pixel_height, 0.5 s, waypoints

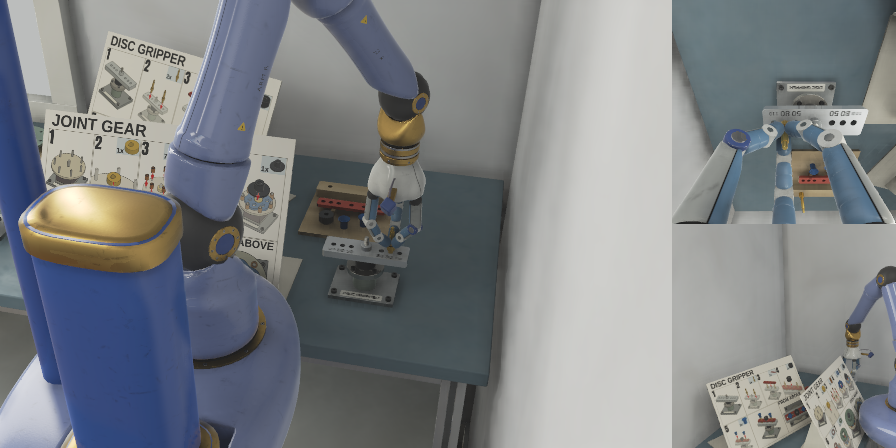R 107 747 1060, -1 100 0, -74 0 67, 3, tips 0 -8 147, 8 5 147, -9 5 146. Base. Camera 860, 1 56 83, 100 -2 0

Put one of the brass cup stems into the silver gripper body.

R391240105500500500497t500512493i485491491m515492491 B500500500
